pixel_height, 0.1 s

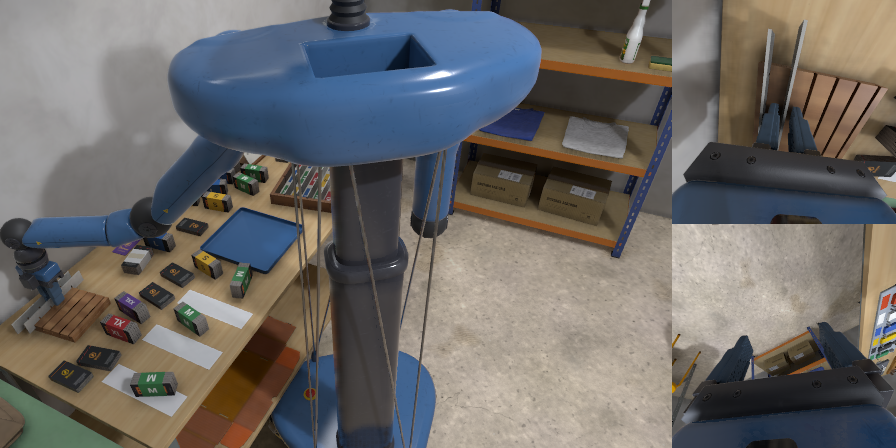R 273 898 1390, 5 95 32, -73 -18 66, 94. L -782 999 939, 0 100 0, 94 0 -33, 18. Base. Camera 1040, -2 63 77, 100 3 0

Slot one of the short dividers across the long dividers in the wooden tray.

R431161142 L053297042500500500482 B500500500
